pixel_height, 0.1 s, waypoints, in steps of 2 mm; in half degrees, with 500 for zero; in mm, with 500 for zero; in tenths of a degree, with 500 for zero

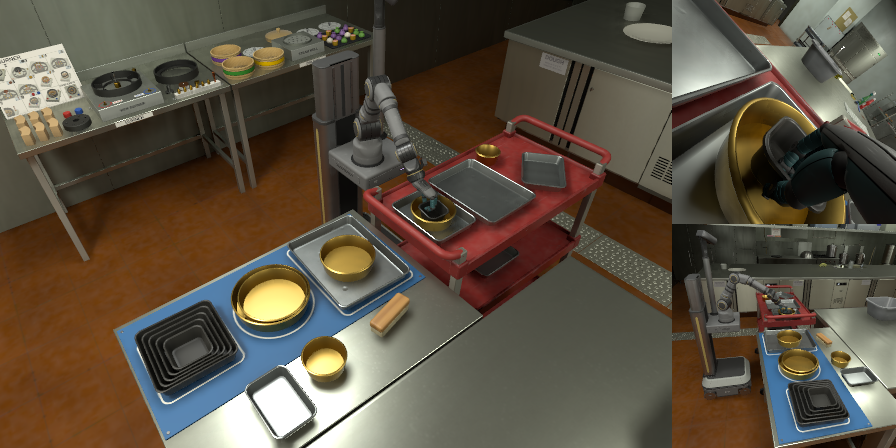R 280 1096 1322, 3 100 -4, 57 -5 -82, 0, tips 14 29 105, 17 39 98, 4 39 95. Base. Camera 1990, -3 66 75, 100 5 0

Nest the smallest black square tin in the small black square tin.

R427206451500500500500t501529487i499488491m500491493 B500500500
